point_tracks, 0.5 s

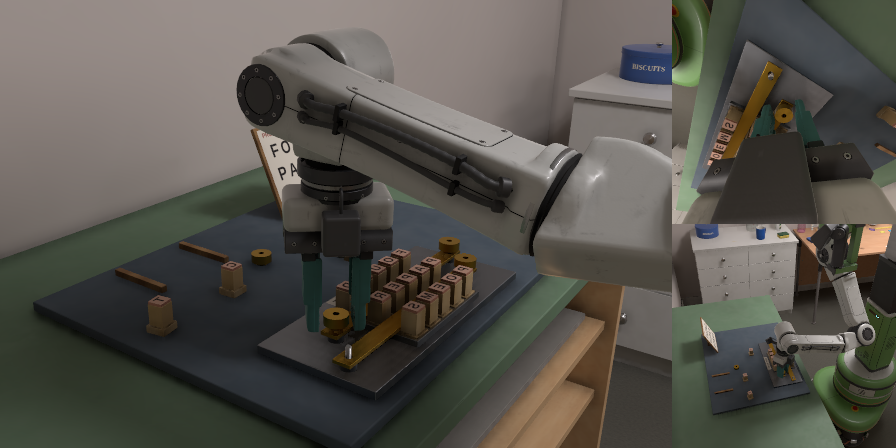R -1 84 700, -1 93 37, -99 3 -10, 32. Base. Camera 385, 0 -93 -36
0: (335.8, 192.2, 0.656)
1: (361.5, 311.3, 0.702)
2: (306.9, 313.5, 0.697)
base: (0.000, 0.000, 0.000)

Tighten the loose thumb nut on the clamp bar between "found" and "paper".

0: (335.4, 192.2, 0.655)
1: (344.4, 311.9, 0.701)
2: (323.3, 312.8, 0.699)
